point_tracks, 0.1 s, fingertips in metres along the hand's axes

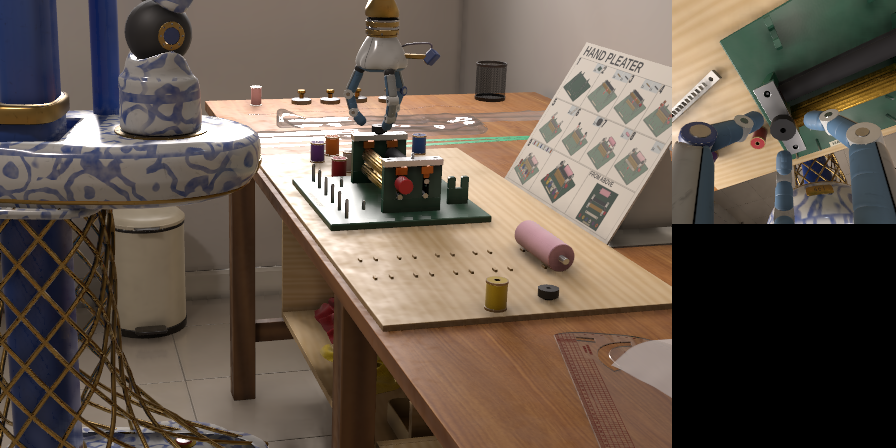R 79 -190 2016, -2 96 29, -65 21 -73, 48, tips 0 -32 146, 28 16 147, -28 16 146. Base. Camera 1338, 2 -96 -29
0: (380.7, 50.9, 1.981)
1: (390.4, 115.1, 2.040)
2: (366.9, 120.3, 1.991)
3 thumb: (0.000, -0.032, 0.146)
4 index: (0.028, 0.016, 0.147)
5 middle: (-0.028, 0.016, 0.146)
base: (0.000, 0.000, 0.000)

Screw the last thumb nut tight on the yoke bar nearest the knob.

0: (381.2, 40.5, 1.976)
1: (390.8, 105.2, 2.035)
2: (367.3, 110.2, 1.986)
4 index: (0.028, 0.015, 0.147)
5 middle: (-0.027, 0.017, 0.147)
